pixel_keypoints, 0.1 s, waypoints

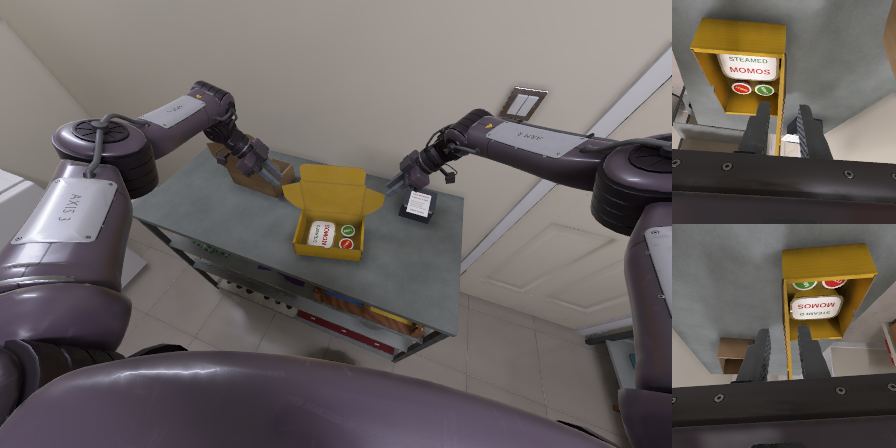R 170 -109 698, -57 42 71, -12 81 -58, 26. L -190 -146 723, 57 53 63, 12 -81 58, 26. Base. Head 9 53. Camera 711, 0 -60 -80

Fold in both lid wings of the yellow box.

R570428551542454540541465549 L423411539452442531451454540 B500499500 E498500
